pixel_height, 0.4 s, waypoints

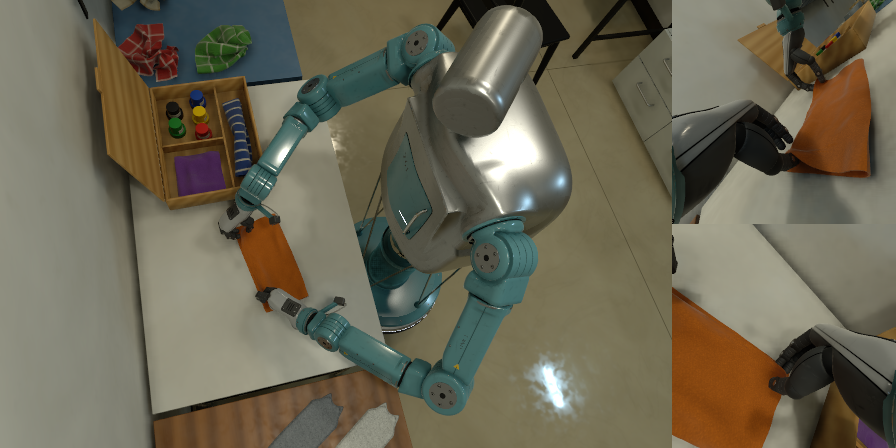R -104 1250 457, 22 98 2, -91 21 -36, 17, tips 15 31 124, 21 62 125, 4 62 125. L -17 1249 269, -37 91 21, 79 42 -44, 17, tips 15 -31 124, 21 -62 125, 4 -62 125. Base. Camera 1275, 11 92 36, 99 -12 0

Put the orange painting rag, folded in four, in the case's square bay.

R228229029500500500499t500500500i500501500m500501500 L263314033500500500499t500500500i500499500m500500500 B500500500
